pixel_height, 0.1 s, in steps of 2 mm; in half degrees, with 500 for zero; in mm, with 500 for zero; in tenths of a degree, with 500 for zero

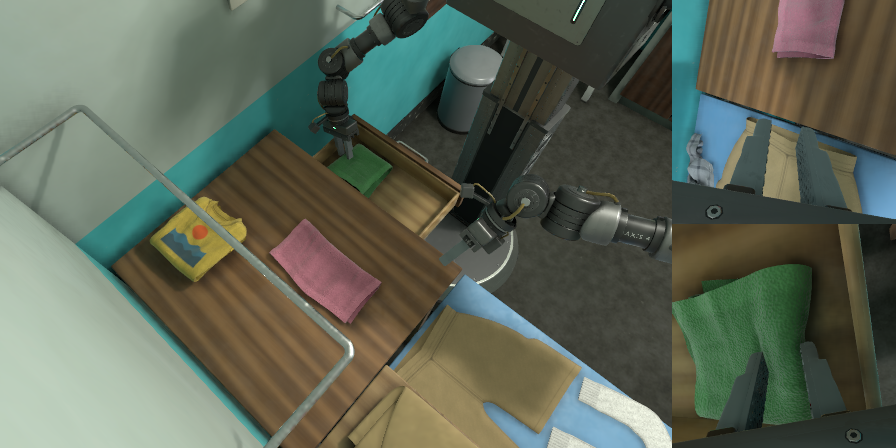R 6 1172 858, 16 93 -33, -69 35 63, 28. L 223 903 384, -61 74 -29, 52 64 56, 22. Base. Camera 1882, -2 89 46, 100 2 0

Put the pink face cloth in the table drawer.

R343149363501500501500 B500500500
